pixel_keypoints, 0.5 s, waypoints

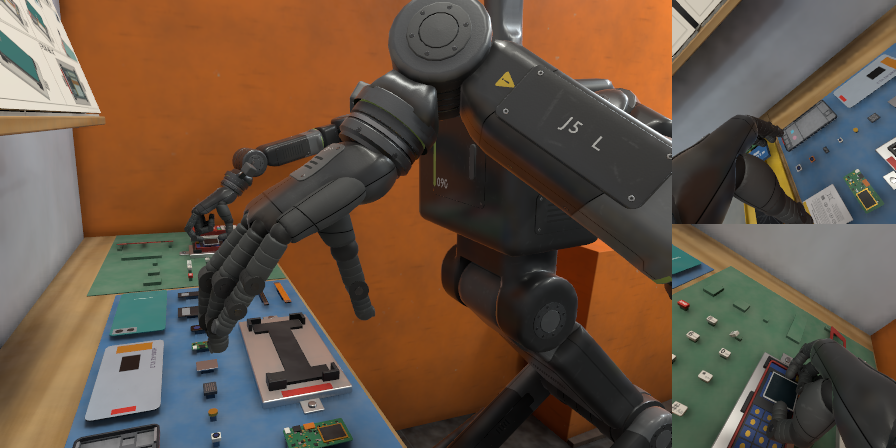R -300 46 1061, 4 100 6, -94 5 -34, 18, tips 17 23 106, 17 70 108, 6 44 67, -10 42 59, -22 40 54. L -33 71 349, -2 97 23, 95 -5 30, 96, tips 15 12 123, 21 -106 124, 4 -106 125, -13 -107 122, -28 -104 102. Base. Camera 316, 3 -97 -23

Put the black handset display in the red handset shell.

R372456500380529497370531502t500503499i500496499m500500501r500499501l500500500 L458405500 B500500500
